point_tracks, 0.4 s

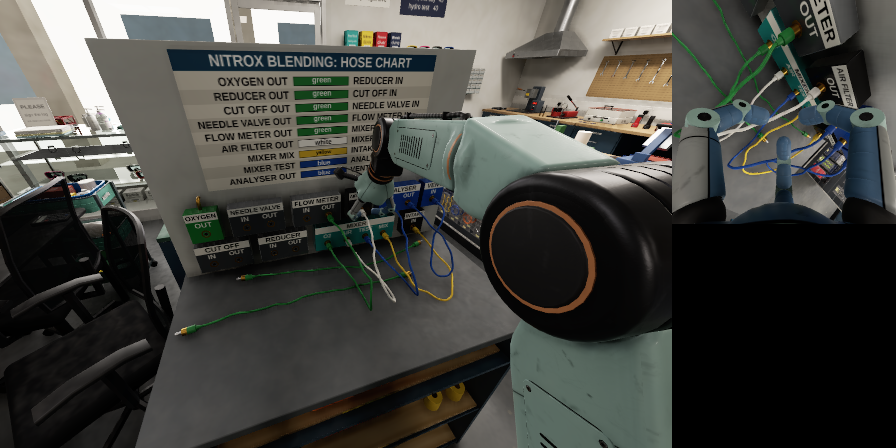R 78 -39 673, -14 47 87, 70 -58 42, 36, tips 0 -26 133, 23 13 132, -23 13 133. Base. Head -17 32. Camera 562, 0 -85 -52
0: (375.3, 181.8, 0.569)
1: (356.3, 214.5, 0.661)
2: (369.7, 203.3, 0.685)
3: (0.000, -0.026, 0.133)
4: (0.023, 0.013, 0.132)
5: (-0.023, 0.013, 0.133)
base: (0.000, 0.000, 0.000)
head: (-0.303, 0.553)

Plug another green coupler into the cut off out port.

0: (346.4, 197.2, 0.542)
1: (327.2, 231.2, 0.626)
2: (338.2, 217.1, 0.657)
4: (0.023, 0.013, 0.133)
